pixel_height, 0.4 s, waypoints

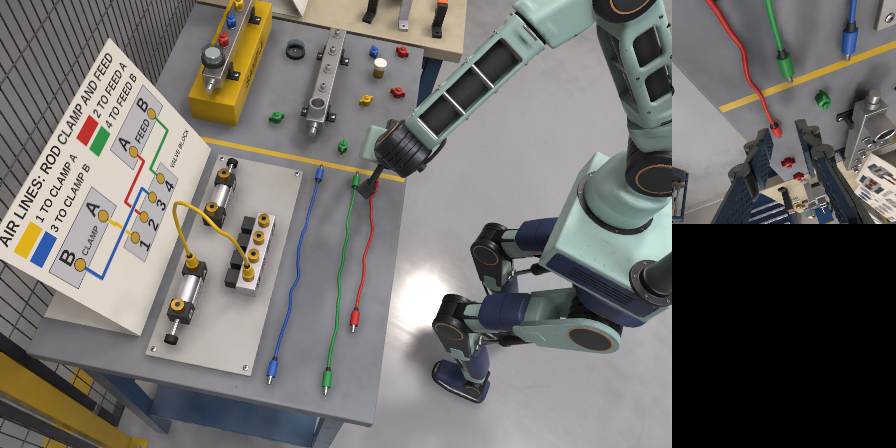R 170 859 677, 2 79 61, -97 -12 19, 32. Camera 936, 8 86 50, 100 -10 0

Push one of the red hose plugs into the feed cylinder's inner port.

R385145063514500483500
